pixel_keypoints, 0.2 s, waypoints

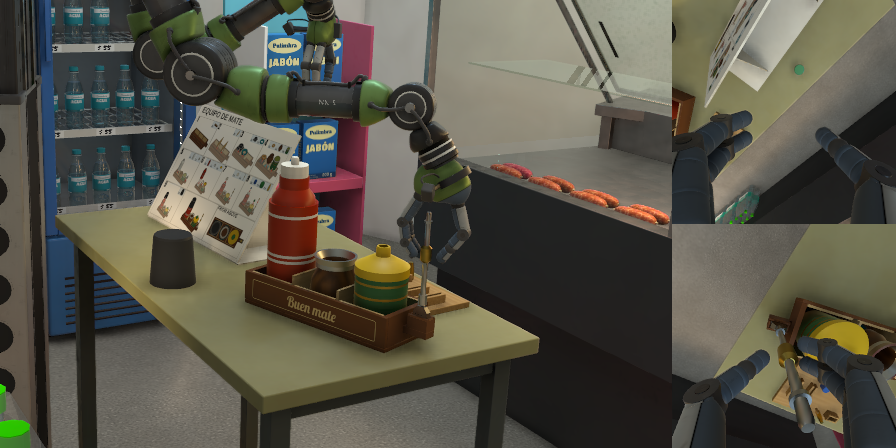R 150 42 1658, -16 94 31, -94 -24 25, 29, tips 0 -23 146, 12 22 147, -12 23 147. L -34 -297 2187, -5 96 27, 35 -24 91, 64, tips 0 41 146, 12 -40 147, -12 -40 147. Base. Camera 666, 5 -96 -28

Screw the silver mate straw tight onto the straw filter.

R605432500605542500578532500t500503500i500498500m500497500 L485206500490288501475295499t500500500i500500500m500500500 B500500500
